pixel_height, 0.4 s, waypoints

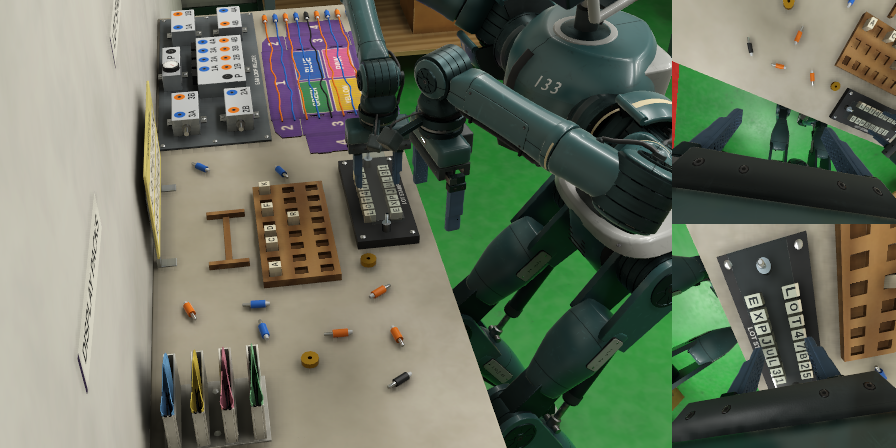R 57 1024 1418, 0 100 0, -99 0 -13, 57. L 131 844 1117, 0 100 0, -31 0 95, 110. Base. Camera 1083, -1 62 78, 100 2 0

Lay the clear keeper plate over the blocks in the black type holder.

R376181050500500500491 B500500500
